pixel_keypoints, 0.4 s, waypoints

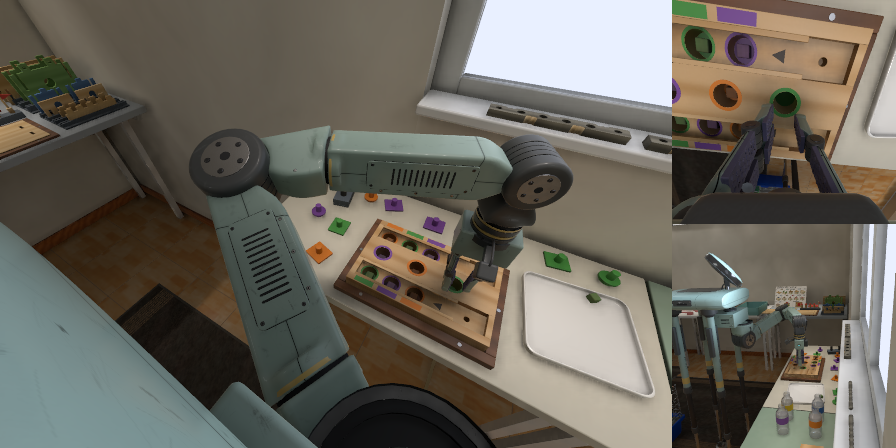R 232 106 504, -1 69 73, 92 29 -27, 25. Base. Camera 514, 0 -68 -73

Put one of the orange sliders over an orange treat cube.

R741525491686582487711587500 B500500500
